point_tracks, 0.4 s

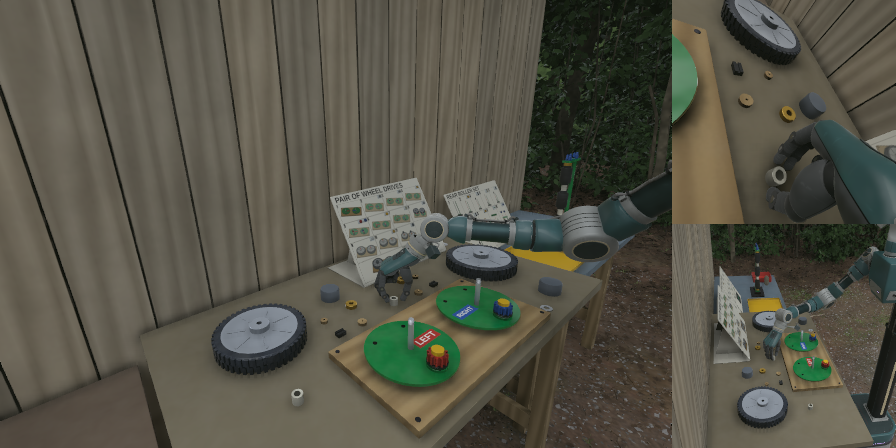R 161 200 903, 5 95 31, -99 1 14, 28, tips 15 24 124, 24 66 126, 6 67 126, -10 40 66, -21 39 59. Base. Camera 501, -5 -95 -31
0: (393.2, 255.3, 0.866)
1: (402.0, 295.3, 0.900)
2: (384.4, 294.9, 0.906)
3: (0.015, 0.024, 0.124)
4: (0.024, 0.066, 0.126)
5: (0.006, 0.067, 0.126)
6: (-0.010, 0.040, 0.066)
7: (-0.021, 0.039, 0.059)
base: (0.000, 0.000, 0.000)

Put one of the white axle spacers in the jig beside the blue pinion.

0: (393.3, 256.4, 0.867)
1: (399.4, 296.2, 0.902)
2: (387.2, 295.9, 0.907)
3: (0.015, 0.030, 0.124)
4: (0.024, 0.056, 0.126)
5: (0.006, 0.057, 0.126)
